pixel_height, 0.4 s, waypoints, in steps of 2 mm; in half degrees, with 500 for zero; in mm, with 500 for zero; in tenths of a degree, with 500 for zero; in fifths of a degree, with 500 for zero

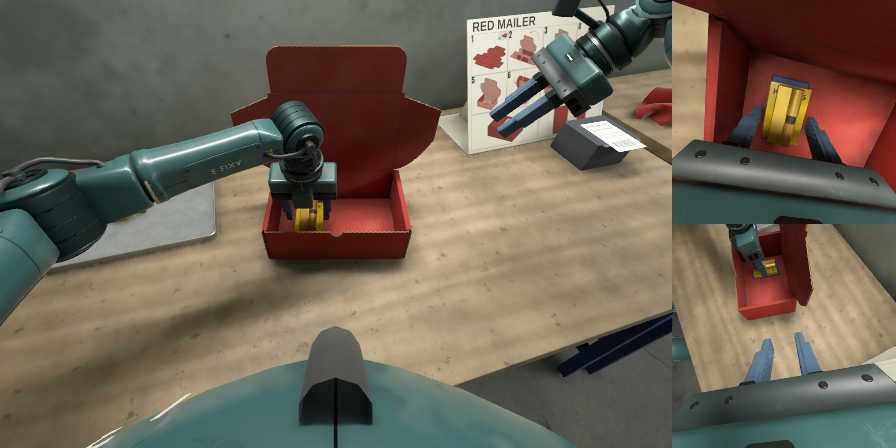R 266 263 459, -62 78 8, 0 -10 99, 30. L -55 447 433, 0 98 18, 100 0 1, 61. Base. Head 0 48. Camera 1266, 0 74 67, 100 0 0

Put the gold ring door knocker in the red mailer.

R502120501 L307212410500500500527 B500500500 E500500
